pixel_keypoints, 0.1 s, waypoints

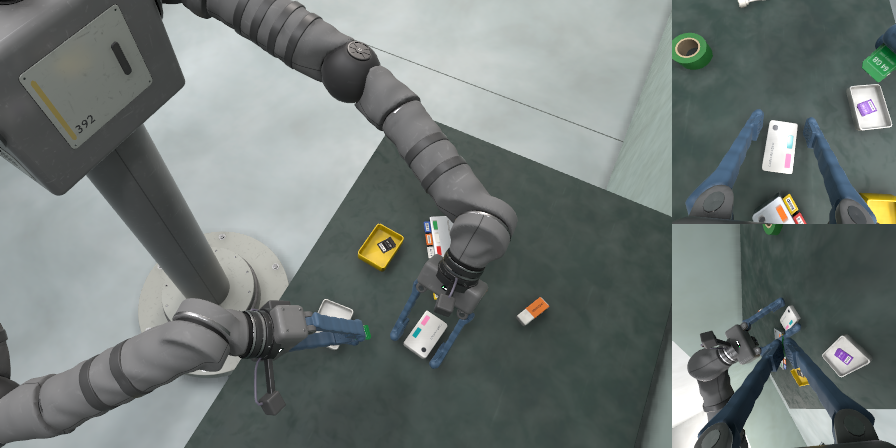R 28 170 787, 80 11 59, -55 52 65, 1. L 142 208 871, -31 81 50, -79 -51 34, 64. Camera 897, -2 -48 -88

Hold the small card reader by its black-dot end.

R451663500519657502514663498 L608603509567665502593692514
